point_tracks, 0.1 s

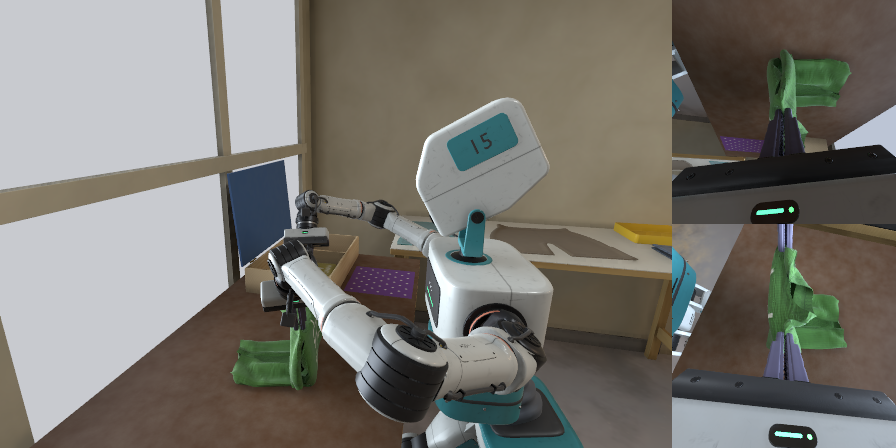R -87 176 1045, 0 95 -32, -99 4 12, 3. L -86 231 849, -1 64 77, -99 10 -10, 3. Base. Camera 631, 0 -96 -27
0: (305.5, 243.9, 1.084)
1: (308.5, 284.3, 1.044)
2: (300.6, 284.5, 1.047)
10: (294.3, 297.2, 0.757)
11: (293.1, 323.0, 0.847)
12: (303.2, 321.7, 0.850)
base: (0.000, 0.000, 0.000)

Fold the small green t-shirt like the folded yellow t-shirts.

0: (305.8, 243.8, 1.084)
1: (308.2, 284.2, 1.045)
2: (301.3, 284.4, 1.048)
10: (294.2, 297.0, 0.756)
11: (293.8, 323.0, 0.847)
12: (302.5, 321.9, 0.849)
